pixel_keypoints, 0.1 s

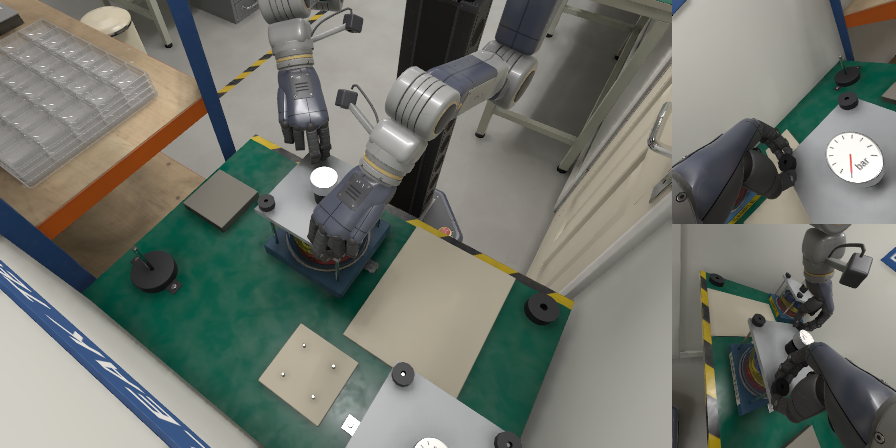R -34 -133 716, 3 60 80, 20 78 -59, 20, tips 15 28 124, 24 62 125, 6 63 124, -10 40 64, -21 39 57. L 1 28 612, -4 58 81, 74 -52 41, 19, tips 15 -29 124, 23 -63 125, 6 -63 125, -10 -40 63, -21 -39 57. Base. Camera 691, -2 -54 -84

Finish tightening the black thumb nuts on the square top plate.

R477299501481379495480394507t502523493i498487496m500490496r500500497l501500498 L504451499506522494493530509t503470488i498516495m499517493r500500498l501500498 B500500500
